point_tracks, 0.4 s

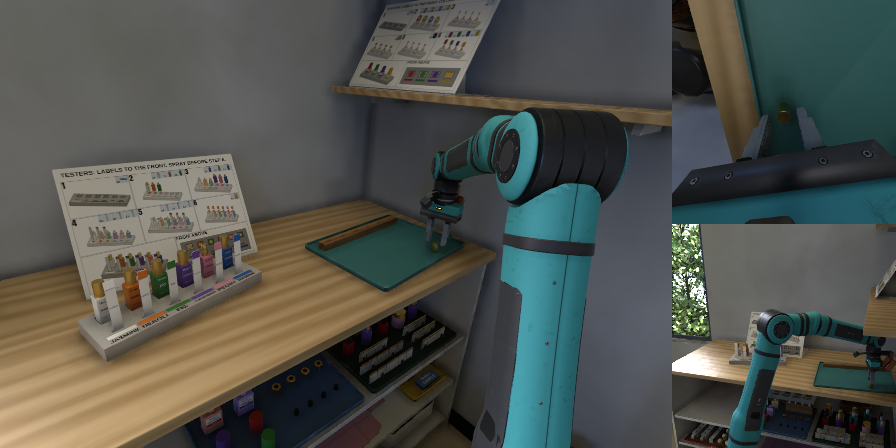R 306 46 1071, -6 92 38, -79 -27 54, 36. Camera 488, 5 -92 -38
0: (442.0, 200.9, 1.025)
1: (444.0, 240.9, 1.056)
2: (426.6, 235.5, 1.086)

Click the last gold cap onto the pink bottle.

0: (440.6, 207.2, 1.033)
1: (441.3, 246.2, 1.066)
2: (426.9, 241.6, 1.092)
